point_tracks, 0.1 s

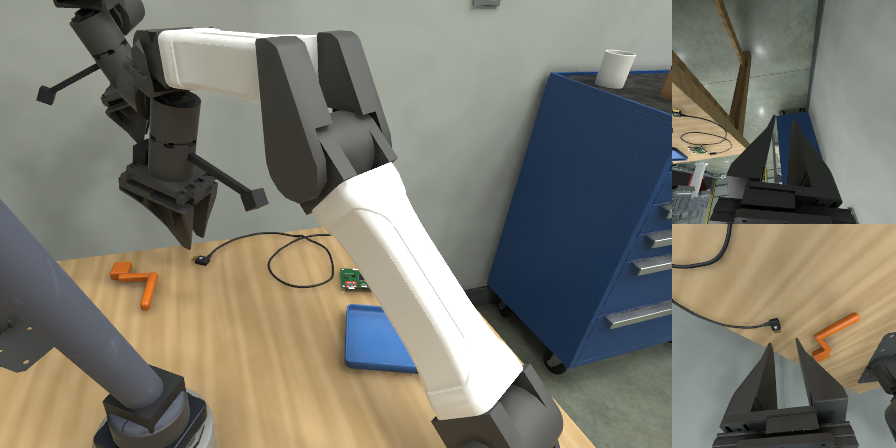R -202 17 650, -26 78 56, -32 48 -82, 30. L -343 -158 796, 30 69 66, -4 -68 73, 23. Camera 421, 6 -85 -52
0: (201.5, 162.5, 0.582)
1: (202.9, 226.2, 0.670)
2: (182.5, 244.1, 0.629)
10: (93.1, 69.3, 0.717)
11: (141.3, 125.8, 0.812)
12: (134.5, 138.8, 0.780)

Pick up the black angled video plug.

0: (201.1, 167.5, 0.585)
1: (202.3, 230.3, 0.674)
2: (182.4, 248.5, 0.632)
10: (93.1, 69.3, 0.717)
11: (141.2, 125.8, 0.812)
12: (134.5, 138.8, 0.780)
